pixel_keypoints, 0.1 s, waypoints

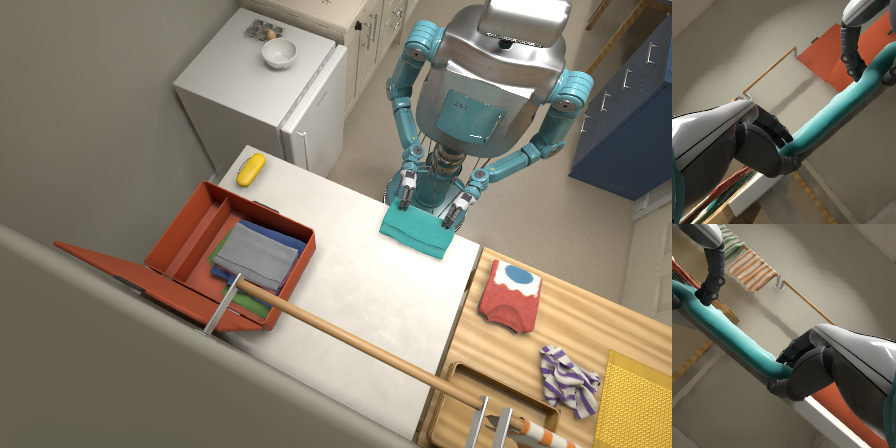R 259 -67 1429, -23 94 25, -16 21 -96, 22, tips 16 28 124, 21 64 126, 4 65 126. L 412 0 1403, -47 83 29, 35 -13 93, 23, tips 15 -27 124, 21 -63 126, 4 -66 125. Base. Camera 1278, 2 -41 -91

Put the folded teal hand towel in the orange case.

R575427498566471493566473505t500504499i500494499m500494499 L626458498609497495608499503t500495500i500506500m500505500 B500500500
